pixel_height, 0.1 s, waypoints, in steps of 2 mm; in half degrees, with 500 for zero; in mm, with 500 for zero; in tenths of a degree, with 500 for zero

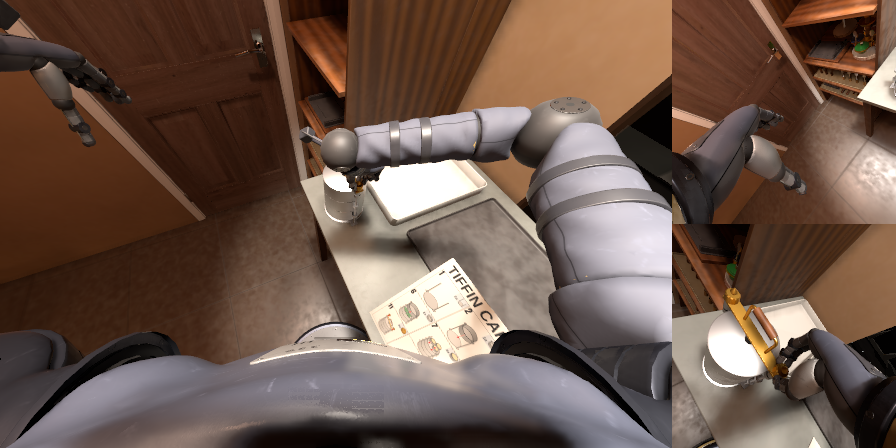R 60 474 406, 0 100 0, 61 0 79, 18, tips 15 31 124, 23 63 124, 6 65 125, -10 43 56, -22 42 51. L -403 243 360, 0 100 0, 1 0 -100, 96, tips 15 12 123, 21 -106 124, 4 -106 125, -13 -107 122, -28 -104 102. Base. Camera 1485, 0 86 51, 100 0 0

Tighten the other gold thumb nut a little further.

R357183506500506500485t501522492i499490497m499488495r500500500l501499501 L104115621 B500500500
